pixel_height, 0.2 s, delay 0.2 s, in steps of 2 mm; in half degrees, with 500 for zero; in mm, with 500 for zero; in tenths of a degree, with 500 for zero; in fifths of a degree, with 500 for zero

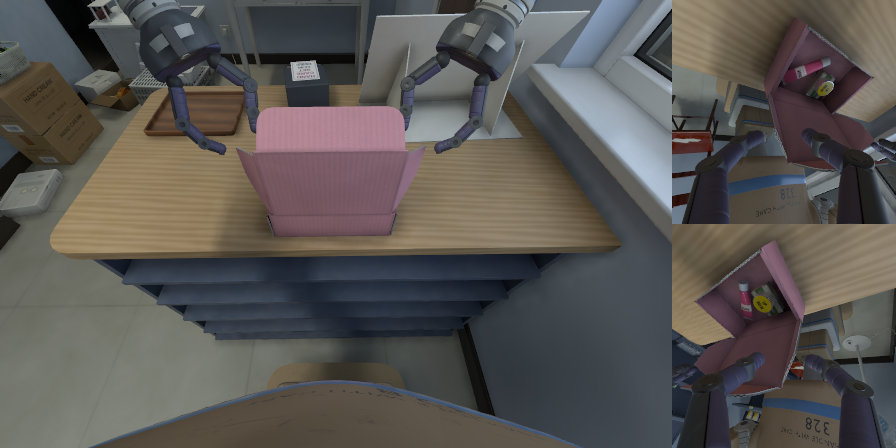R 129 245 340, -43 83 -35, 83 22 -51, 47, tips 0 -31 146, 0 33 146. L -146 244 336, 44 84 -33, 82 -22 53, 44, tips 0 29 146, 0 -32 146. Base. Head 0 54. Camera 1311, 0 82 58, 100 0 0

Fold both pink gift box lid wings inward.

R436133535490526507497t500500500i500497500 L221134535490473493501t500502500i500501500
